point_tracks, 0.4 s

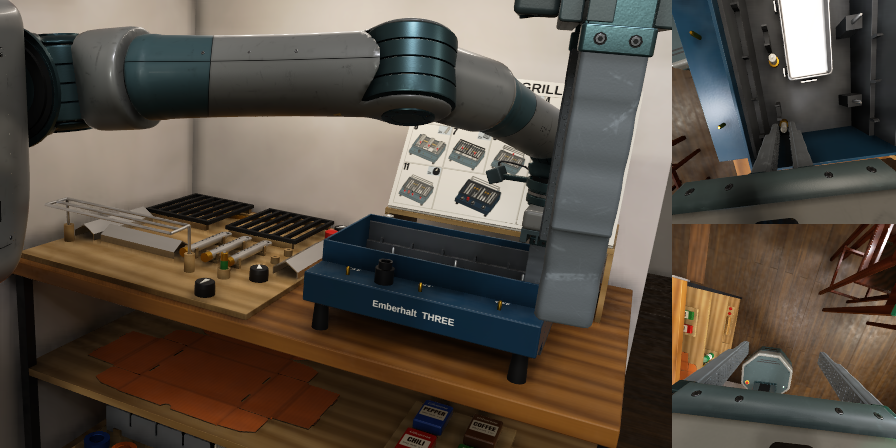R 125 16 369, -8 96 27, -29 24 -93, 128. L 300 128 1044, -8 96 28, 42 -22 88, 17. Base. Camera 468, 8 -96 -27
0: (604.7, 24.6, 0.336)
1: (560.9, 220.5, 0.437)
2: (566.1, 299.0, 0.300)
10: (541.7, 232.0, 1.011)
11: (530.9, 301.9, 1.060)
12: (526.9, 309.9, 1.028)
base: (0.000, 0.000, 0.000)

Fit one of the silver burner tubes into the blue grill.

0: (603.8, 24.2, 0.336)
1: (560.5, 220.2, 0.437)
2: (565.5, 298.8, 0.300)
10: (532.2, 181.2, 1.004)
11: (523.1, 254.3, 1.053)
12: (516.2, 260.2, 1.021)
